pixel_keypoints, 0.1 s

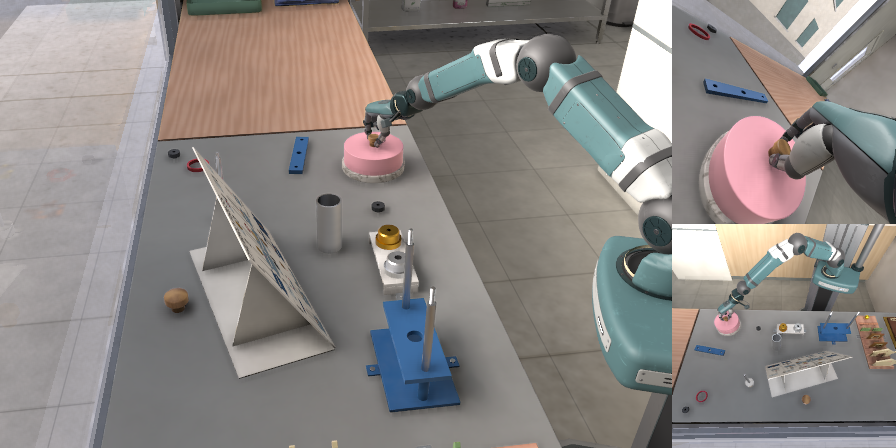R 95 -210 1689, -11 70 71, -54 -64 55, 7, tips 15 33 123, 15 65 125, 6 44 63. Base. Camera 873, -1 -82 -57

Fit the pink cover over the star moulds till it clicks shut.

R544312499539375501535368498t500499500i500502500m500500500 B500500500
